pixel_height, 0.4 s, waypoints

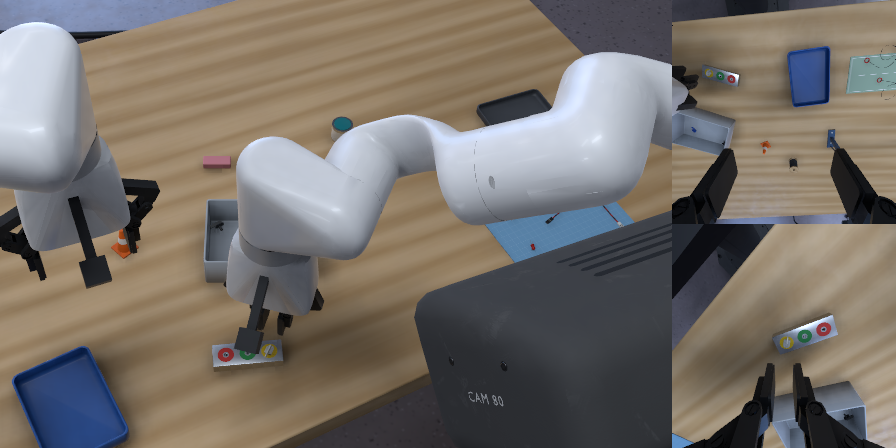R -15 936 593, 1 100 0, -97 1 25, 18. L -215 781 564, 0 100 0, -92 0 -40, 89. Camera 1036, 5 79 62, 100 -7 0

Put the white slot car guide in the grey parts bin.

R270336042500514501500 L084249256
